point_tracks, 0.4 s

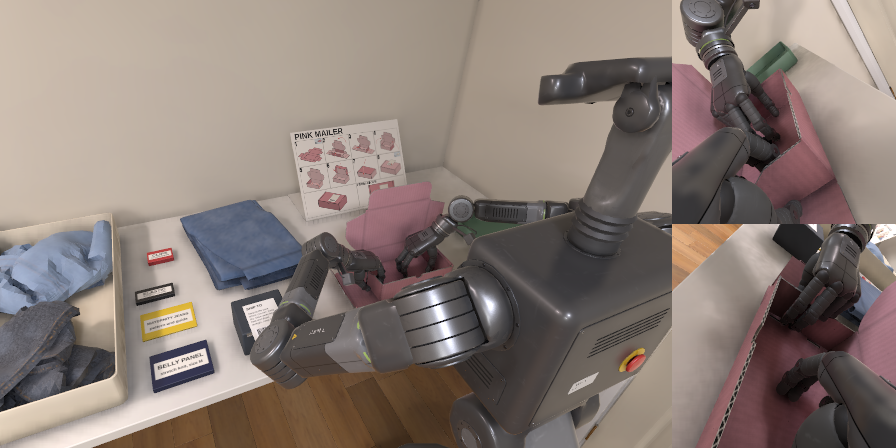R 234 135 1184, -5 82 58, -97 9 -21, 59, tips 15 9 124, 24 83 125, 7 84 125, -10 40 66, -22 39 59. L 97 170 1119, 19 74 65, -88 42 -23, 11, tips 17 -36 122, 25 -62 125, 8 -61 125, -10 -42 57, -21 -41 52. Base. Camera 791, 5 -82 -57
0: (422.2, 236.4, 1.115)
1: (427.7, 267.6, 1.193)
2: (402.5, 270.7, 1.176)
3: (0.015, 0.009, 0.124)
4: (0.024, 0.083, 0.125)
5: (0.007, 0.084, 0.125)
6: (-0.010, 0.040, 0.066)
7: (-0.022, 0.039, 0.059)
10: (364.0, 254.6, 1.041)
11: (365.4, 286.9, 1.116)
12: (374.9, 281.8, 1.123)
13: (0.017, -0.036, 0.122)
14: (0.025, -0.062, 0.125)
15: (0.008, -0.061, 0.125)
16: (-0.010, -0.042, 0.057)
17: (-0.021, -0.041, 0.052)
base: (0.000, 0.000, 0.000)

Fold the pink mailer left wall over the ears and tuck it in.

0: (421.0, 240.0, 1.121)
1: (428.9, 270.3, 1.199)
2: (401.9, 274.3, 1.183)
4: (0.023, 0.091, 0.126)
5: (0.006, 0.088, 0.127)
6: (-0.010, 0.041, 0.065)
7: (-0.021, 0.039, 0.059)
10: (363.5, 255.8, 1.046)
11: (359.6, 291.5, 1.115)
12: (379.9, 280.6, 1.130)
13: (0.014, -0.011, 0.124)
14: (0.024, -0.072, 0.125)
15: (0.007, -0.072, 0.125)
16: (-0.010, -0.041, 0.068)
17: (-0.021, -0.039, 0.062)
